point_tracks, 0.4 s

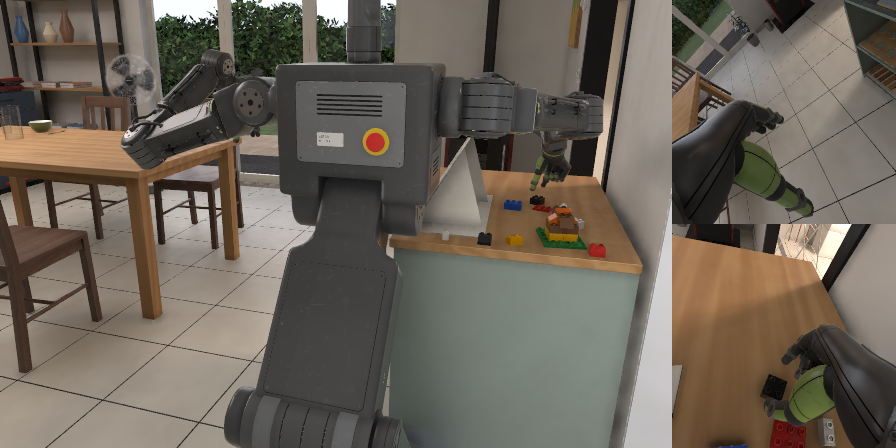R 605 -117 1627, -23 83 51, 73 -20 65, 31, tips 15 15 125, 15 79 125, 6 43 74, -10 40 66, -21 39 59. L -251 -248 1531, 0 95 31, -32 29 -90, 96, tips 15 12 123, 21 -106 124, 4 -106 125, -13 -107 122, -28 -104 102. Base. Camera 1265, 0 -95 -31
0: (555.7, 147.6, 1.566)
1: (533.8, 185.0, 1.611)
2: (542.2, 182.4, 1.644)
3: (0.015, 0.015, 0.125)
4: (0.015, 0.079, 0.125)
5: (0.006, 0.043, 0.074)
6: (-0.010, 0.040, 0.066)
7: (-0.021, 0.039, 0.059)
10: (242.9, 90.7, 1.494)
11: (235.3, 137.7, 1.479)
12: (254.7, 131.6, 1.584)
13: (0.015, 0.012, 0.123)
14: (0.021, -0.106, 0.124)
15: (0.004, -0.106, 0.125)
16: (-0.013, -0.107, 0.122)
17: (-0.028, -0.104, 0.102)
base: (0.000, 0.000, 0.000)

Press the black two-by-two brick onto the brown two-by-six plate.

0: (555.8, 148.2, 1.567)
1: (533.9, 185.6, 1.613)
2: (542.2, 182.8, 1.646)
6: (-0.010, 0.041, 0.066)
10: (242.9, 90.6, 1.493)
11: (235.2, 137.6, 1.478)
12: (254.7, 131.5, 1.583)
